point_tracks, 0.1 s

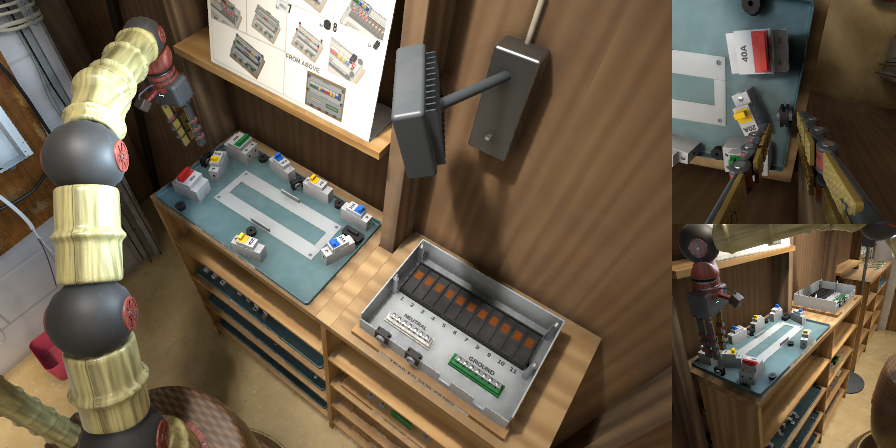R -362 -221 1206, 13 59 80, -88 -29 36, 31. Base. Camera 919, -1 -61 -79
0: (173.1, 97.7, 1.110)
1: (200.0, 138.0, 1.197)
2: (184.4, 133.4, 1.215)
base: (0.000, 0.000, 0.000)

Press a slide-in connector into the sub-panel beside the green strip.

0: (173.9, 98.4, 1.114)
1: (200.4, 138.5, 1.200)
2: (184.8, 133.8, 1.219)
